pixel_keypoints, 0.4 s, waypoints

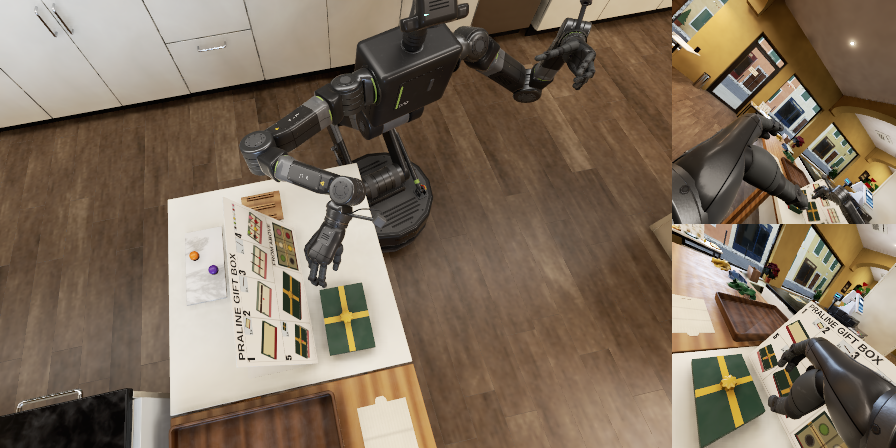R -19 127 954, 1 71 70, -58 57 -58, 45, tips 15 17 125, 24 77 126, 7 77 125, -10 40 66, -21 39 60. L 568 -403 955, -85 47 -25, -52 -62 59, 96, tips 15 12 123, 21 -106 124, 4 -106 125, -13 -107 122, -28 -104 102. Base. Camera 1940, -4 -43 -90

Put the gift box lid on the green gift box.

R478483506490530497472554487t500500500i500500500m500500500r500500500l500500499 L752238500701251500741275500 B500500500
